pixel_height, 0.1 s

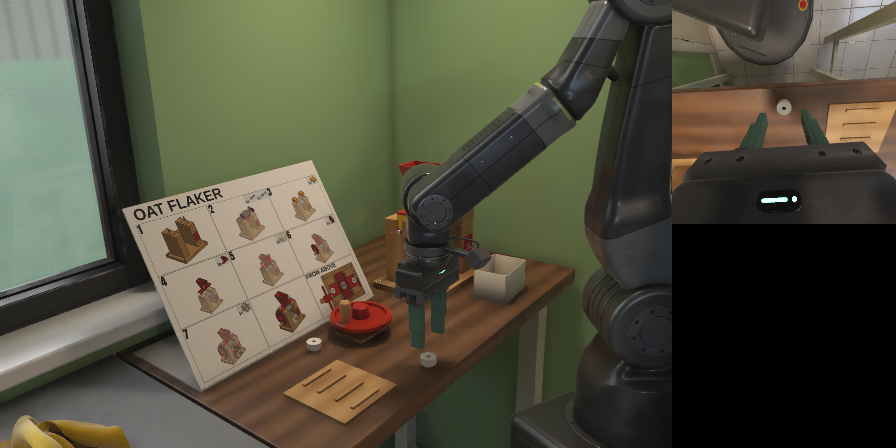R 122 445 844, 0 100 0, -64 0 -77, 48. Base. Camera 503, -1 30 95, 100 5 0

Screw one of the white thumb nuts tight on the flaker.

R427344035500499499500 B500500500
